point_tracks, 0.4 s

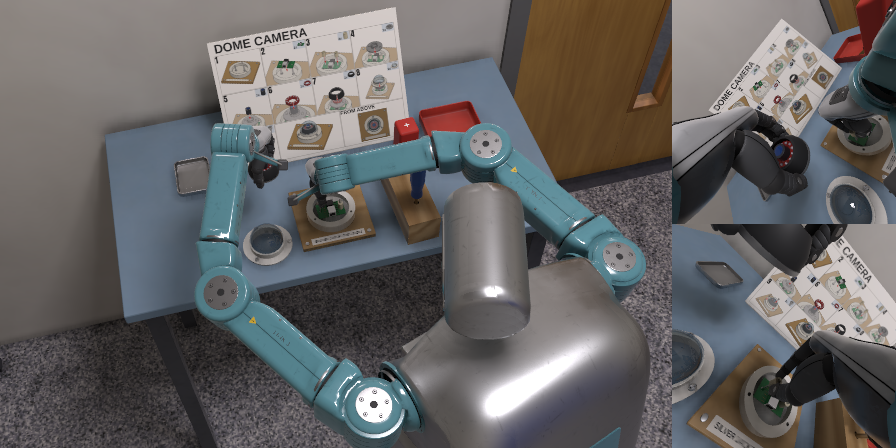R -34 -58 1790, 4 59 81, -23 -78 58, 3, tips 15 33 125, 16 57 126, 6 44 72. L -147 -111 1688, 3 59 81, -11 81 -58, 55, tips 16 -11 124, 24 -82 125, 7 -81 125. Base. Camera 1487, -4 -59 -81
0: (315.7, 159.4, 1.693)
1: (320.0, 200.0, 1.784)
2: (317.6, 191.9, 1.797)
3: (0.015, 0.033, 0.125)
4: (0.016, 0.057, 0.126)
5: (0.006, 0.044, 0.072)
10: (255.3, 127.0, 1.591)
11: (258.7, 182.2, 1.666)
12: (264.9, 153.2, 1.710)
13: (0.016, -0.011, 0.124)
14: (0.024, -0.082, 0.125)
15: (0.007, -0.081, 0.125)
base: (0.000, 0.000, 0.000)

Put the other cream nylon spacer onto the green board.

0: (316.0, 162.0, 1.700)
1: (320.1, 201.8, 1.791)
2: (318.0, 194.6, 1.803)
3: (0.015, 0.034, 0.124)
4: (0.016, 0.056, 0.125)
10: (255.3, 126.9, 1.591)
11: (259.4, 179.2, 1.670)
12: (264.3, 156.0, 1.705)
13: (0.016, -0.026, 0.123)
14: (0.023, -0.075, 0.125)
15: (0.007, -0.074, 0.124)
